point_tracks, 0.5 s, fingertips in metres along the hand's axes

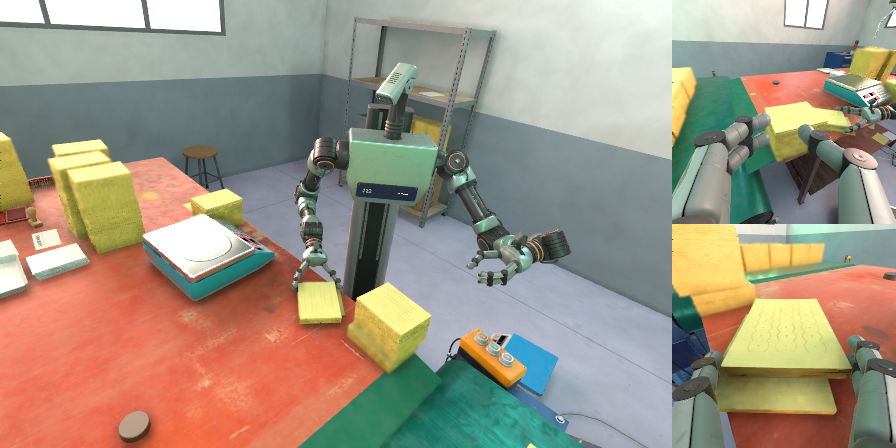R -63 207 1207, 11 78 -62, -98 -3 -21, 126, tips 0 -77 144, 12 76 145, -12 77 145. L 377 124 954, -94 29 -16, -29 -50 82, 30, tips 0 24 146, 12 -23 147, -12 -23 147. Camera 1591, 9 -86 -50
0: (313.7, 255.0, 1.281)
1: (337.6, 284.6, 1.222)
2: (294.5, 284.9, 1.191)
3 thumb: (0.000, -0.077, 0.144)
4 index: (0.012, 0.076, 0.145)
5 middle: (-0.012, 0.077, 0.145)
10: (516.4, 256.1, 0.973)
11: (471.6, 264.4, 0.974)
12: (483.1, 275.8, 0.934)
13 thumb: (0.000, 0.024, 0.146)
14 index: (0.012, -0.023, 0.147)
15 middle: (-0.012, -0.023, 0.147)

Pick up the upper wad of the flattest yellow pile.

0: (314.1, 253.4, 1.267)
1: (337.7, 284.9, 1.218)
2: (294.3, 286.3, 1.193)
5 middle: (-0.012, 0.076, 0.145)
10: (516.5, 256.2, 0.973)
11: (471.6, 264.4, 0.974)
12: (483.3, 276.0, 0.933)
14 index: (0.012, -0.022, 0.146)
